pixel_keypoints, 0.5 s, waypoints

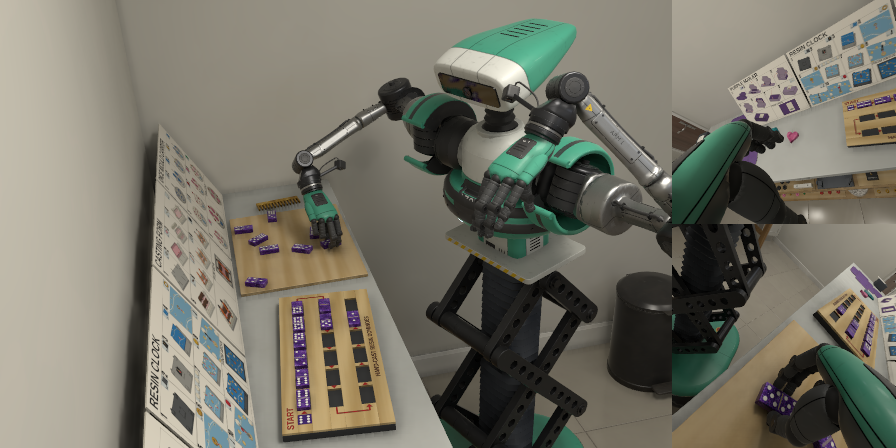R -14 43 2012, 10 89 44, 41 36 -84, 24, tips 15 27 125, 24 66 126, 6 66 126, -10 41 66, -22 39 59. L 275 -14 1225, 4 89 45, 83 -28 48, 96, tips 15 12 123, 21 -106 124, 4 -106 125, -13 -107 122, -28 -104 102. Base. Camera 992, -7 -88 -46

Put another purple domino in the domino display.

R489455497491514493495519501t502525492i499487496m499488495r500500496l501500497 B500500500
